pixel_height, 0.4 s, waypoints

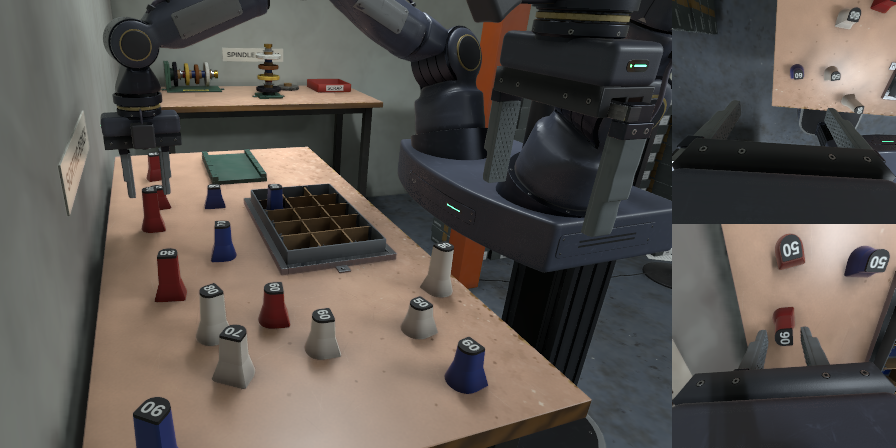R -292 291 763, 1 100 0, 92 -1 39, 42. L 177 135 387, 0 100 0, -35 0 94, 110. Base. Camera 364, 2 41 91, 100 -5 0

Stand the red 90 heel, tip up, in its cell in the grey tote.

R148189069500500500460 L541190229 B500500500
